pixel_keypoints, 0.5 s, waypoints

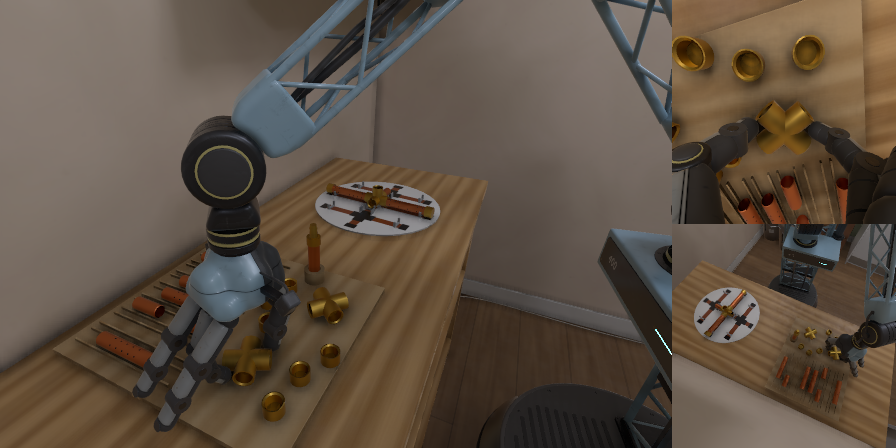R -124 180 518, -3 89 45, -69 31 -65, 57, tips 0 -41 176, 30 125 157, 0 38 178, -30 125 157. Base. Camera 437, 1 -88 -47

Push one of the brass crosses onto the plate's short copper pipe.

R403586501426677484394707516t500512498i500495504m500481496r500496503 B500500500
